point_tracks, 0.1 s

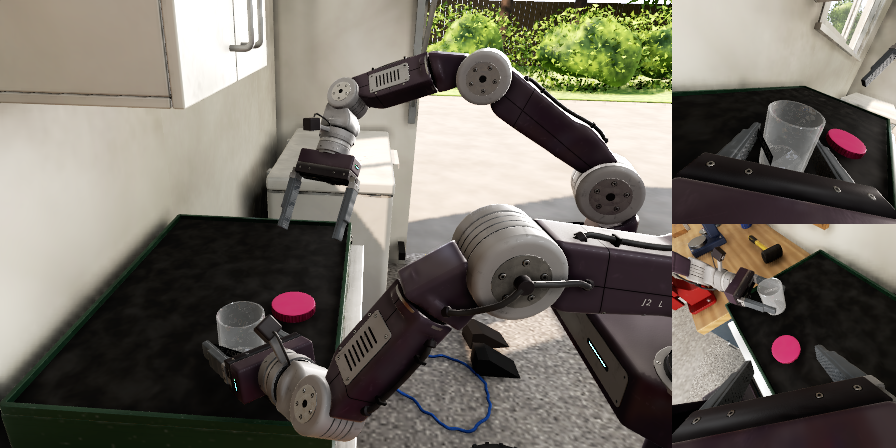R -47 7 899, -27 95 -15, -90 -19 40, 103. L -155 182 757, -56 -9 82, 82 -22 53, 79. Camera 515, 2 -91 -41
0: (327.3, 166.5, 0.918)
1: (339.3, 233.5, 0.875)
2: (281.2, 220.4, 0.924)
10: (270.5, 365.0, 0.658)
11: (264.4, 328.7, 0.784)
12: (205.4, 350.8, 0.731)

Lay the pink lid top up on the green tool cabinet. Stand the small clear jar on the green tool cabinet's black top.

0: (327.2, 166.5, 0.917)
1: (339.1, 233.6, 0.874)
2: (281.1, 220.4, 0.924)
10: (270.4, 365.4, 0.659)
11: (272.7, 326.0, 0.792)
12: (195.5, 354.9, 0.723)
